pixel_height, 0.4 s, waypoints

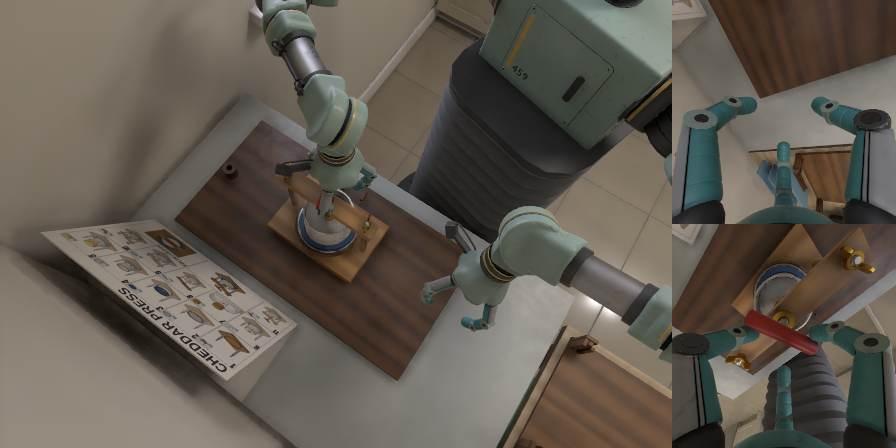R 0 813 368, 0 100 0, 33 0 94, 62, tips 0 -39 141, 34 20 141, -34 19 141. L 208 831 162, -24 96 -16, 45 25 85, 70, tips 0 43 146, 37 -21 145, -37 -22 145. Base. Camera 1031, 0 94 35, 100 0 0

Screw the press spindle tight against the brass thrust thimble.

R333197217500614500501t500500500i500500499m500500499 L452299200500500500499t500499500i500499499m500500500 B500500500
